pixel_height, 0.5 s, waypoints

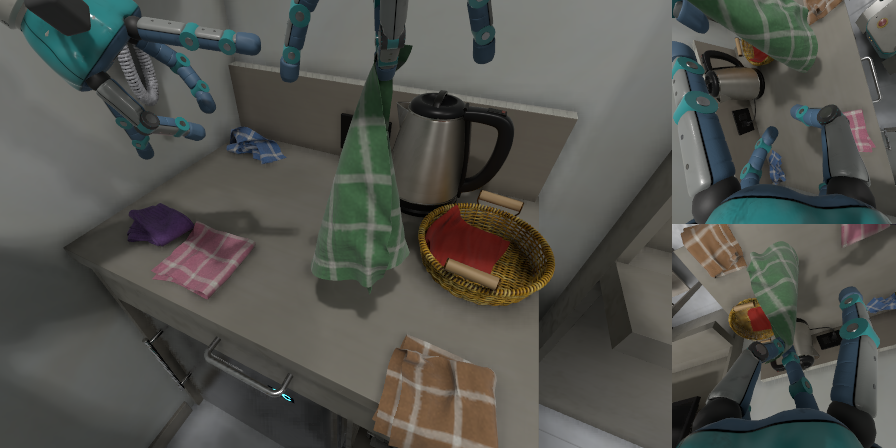R 39 69 273, 9 96 27, -2 -27 96, 0, tips 0 -4 124, 76 0 122, 0 4 127, -75 0 122. L -136 127 306, 63 76 18, -3 26 -96, 24, tips 0 19 123, 96 0 109, 0 -19 123, -93 0 112. Base. Head 13 41. Camera 533, 0 66 75, 100 0 0

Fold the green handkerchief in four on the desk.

R391043472502482484500t500521486i500500500m500466477r500500500 L201141380494489474500t500501500i500500500m500500500r497500497 B500500500 E501500
